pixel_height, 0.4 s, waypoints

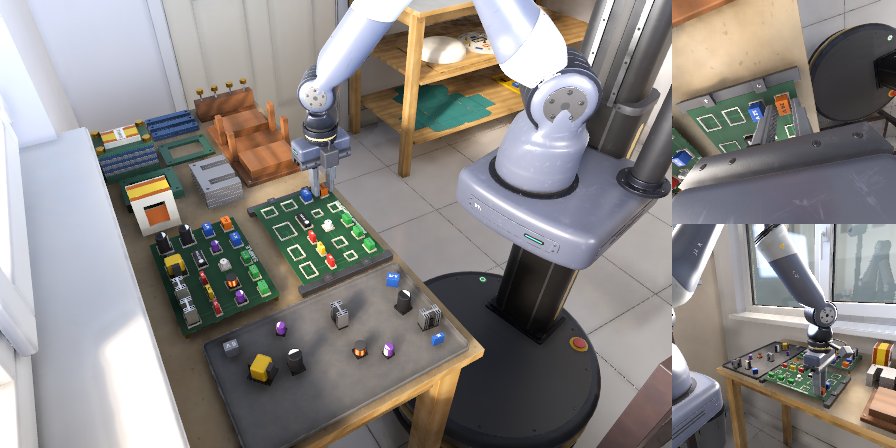R -40 616 821, -1 100 0, 87 0 49, 24. Base. Camera 655, -1 66 75, 100 2 0

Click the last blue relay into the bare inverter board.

R354215060499452500500 B500500500
